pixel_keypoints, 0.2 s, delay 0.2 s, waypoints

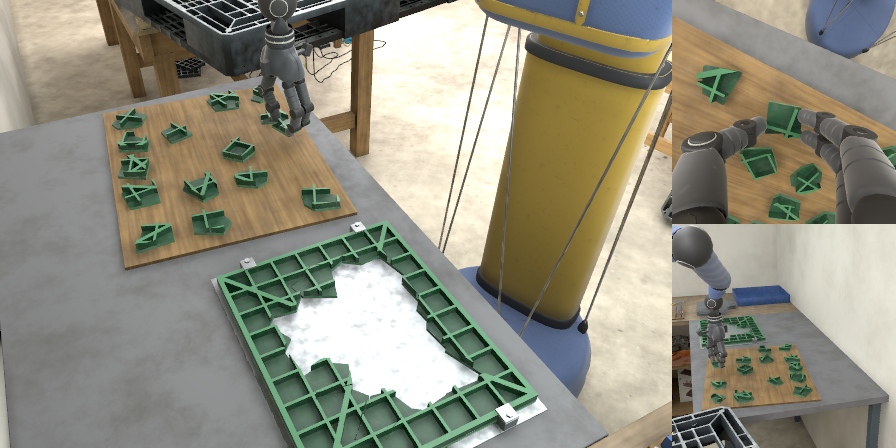R -114 -234 1318, 0 76 65, 68 48 -55, 42, tips 0 -34 176, 15 27 178, -15 34 178. Base. Camera 754, 0 -76 -65

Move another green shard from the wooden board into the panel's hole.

R454276457450347457464360461t500510497i500492498m500492498 B500501500
